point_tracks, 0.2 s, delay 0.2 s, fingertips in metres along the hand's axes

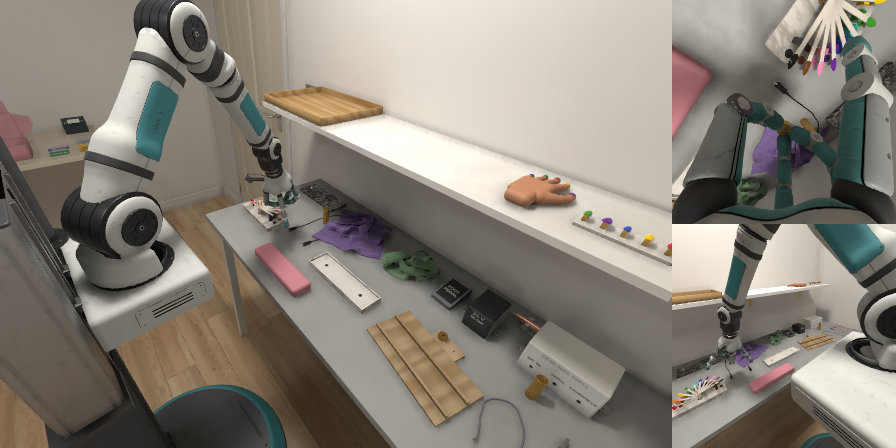R -189 -74 1153, 8 62 78, 87 -42 25, 13, tips 0 -14 132, 95 -31 143, 8 12 133, -9 12 133, -97 -32 142. Base. Camera 745, 4 -82 -57
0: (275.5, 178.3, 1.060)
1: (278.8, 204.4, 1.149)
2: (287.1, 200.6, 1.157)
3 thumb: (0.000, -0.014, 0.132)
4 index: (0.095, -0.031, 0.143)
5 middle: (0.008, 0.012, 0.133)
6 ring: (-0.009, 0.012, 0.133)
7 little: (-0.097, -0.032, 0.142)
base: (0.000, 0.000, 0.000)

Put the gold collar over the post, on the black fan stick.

0: (263.0, 171.9, 1.145)
1: (264.9, 199.4, 1.220)
2: (269.6, 197.6, 1.229)
3 thumb: (0.000, -0.011, 0.130)
4 index: (0.095, -0.031, 0.142)
5 middle: (0.006, 0.010, 0.131)
6 ring: (-0.008, 0.008, 0.131)
7 little: (-0.102, -0.033, 0.138)
